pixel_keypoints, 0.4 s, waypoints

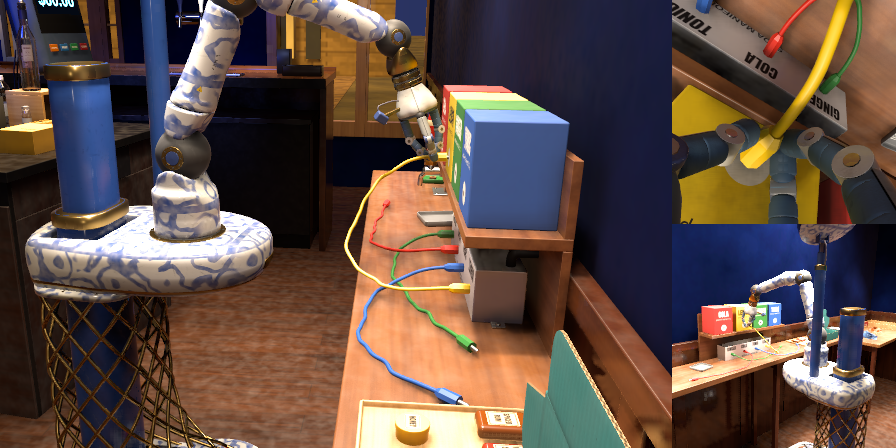R 205 -152 1385, 35 90 26, 2 -29 96, 8, tips 0 -26 145, 5 1 147, -4 2 146. Base. Camera 503, 1 -96 -29

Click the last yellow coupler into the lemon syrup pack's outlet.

R583315499603398489599391509t500530484i462480460m536479460 B500500500
